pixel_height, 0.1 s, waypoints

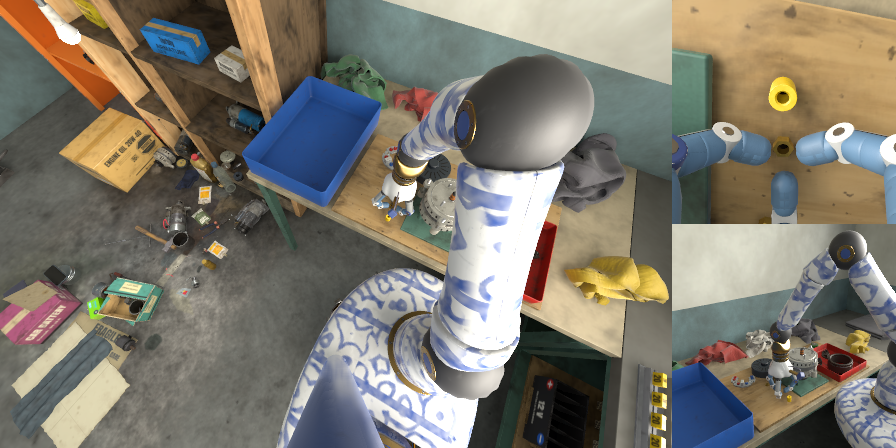R 168 684 363, 0 100 0, -66 0 75, 20, tips 0 -18 132, 15 9 132, -15 9 132. Base. Camera 711, 0 91 40, 100 0 0

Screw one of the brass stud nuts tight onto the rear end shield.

R390206017500504500497t500503500i498499500m502499500 B500500500
